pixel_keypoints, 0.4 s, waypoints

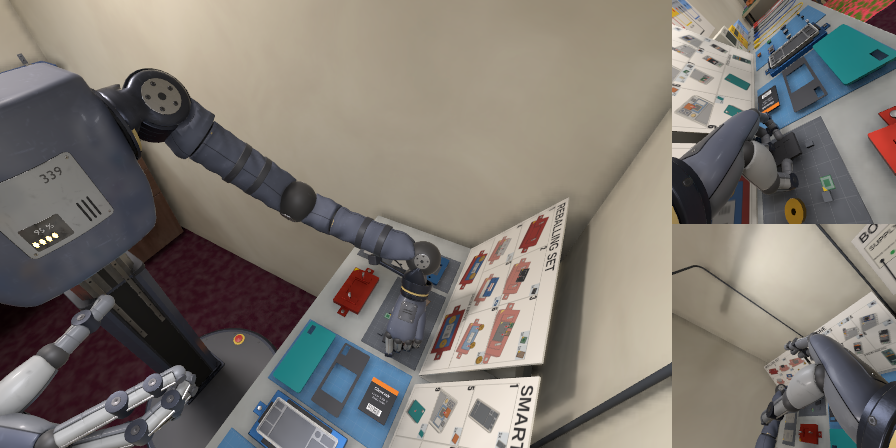R -184 107 289, 59 -59 55, 81 44 -39, 96, tips 15 -12 123, 21 106 124, 4 106 125, -13 107 122, -28 104 102. L 140 276 748, 5 71 70, 40 -66 64, 19, tips 17 -22 106, 17 -69 108, 6 -44 70, -10 -40 62, -21 -40 56. Camera 739, -5 -71 -70

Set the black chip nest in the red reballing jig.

R144867500 L559598450555636450554650460t501496499i501504499m500500496r500500496l500500498
